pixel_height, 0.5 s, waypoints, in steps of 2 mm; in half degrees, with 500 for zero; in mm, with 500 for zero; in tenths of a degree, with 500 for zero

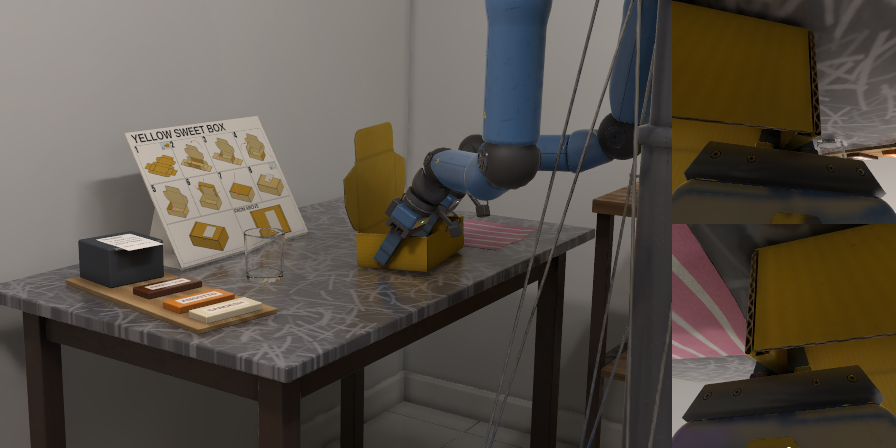R 193 492 2196, -47 85 24, -41 3 -91, 14. L 100 493 1990, -49 85 20, -43 -3 -90, 14. Base. Camera 1271, 0 21 98, 100 -1 0

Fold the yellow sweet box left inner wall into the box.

R404234388501528498495 L341252389498528501495 B500500500
